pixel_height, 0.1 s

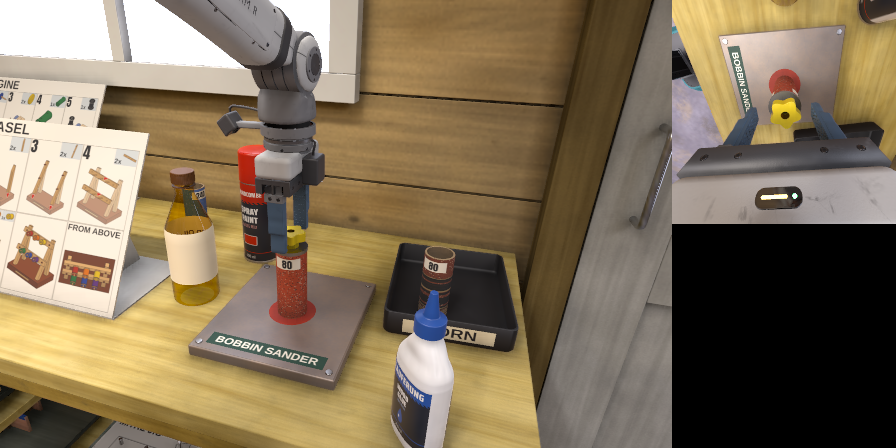R -58 265 559, 0 100 0, 28 0 96, 72. Camera 418, 1 41 91, 100 -2 0

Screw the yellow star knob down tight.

R289215177500499500500
